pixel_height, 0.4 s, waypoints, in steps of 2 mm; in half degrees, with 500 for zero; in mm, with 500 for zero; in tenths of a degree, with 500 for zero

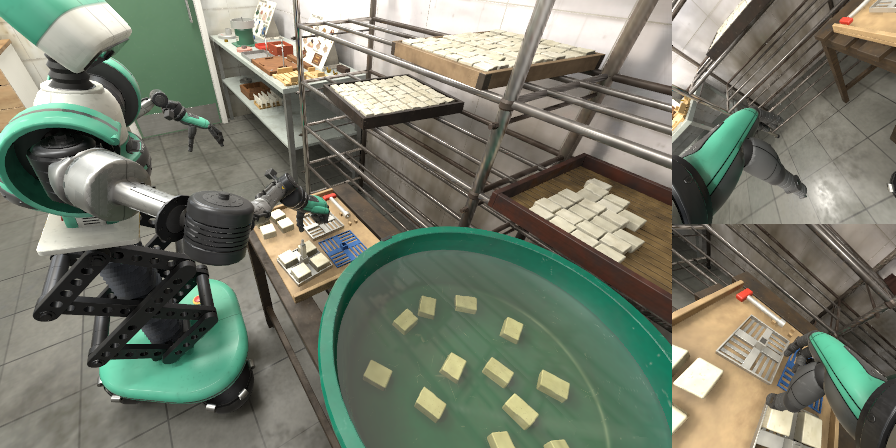R -70 643 742, -5 100 6, 81 0 58, 45, tips 15 6 125, 15 90 125, 6 43 74, -10 40 66, -22 39 60. L -509 577 1129, 0 100 0, -91 0 -42, 96, tips 15 12 123, 21 -106 124, 4 -106 125, -13 -107 122, -28 -104 102. Base. Camera 1390, 0 66 75, 100 0 0

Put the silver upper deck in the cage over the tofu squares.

R318209373509505505478t500514500i500483500m500500500r500500500l500500499 L205145407
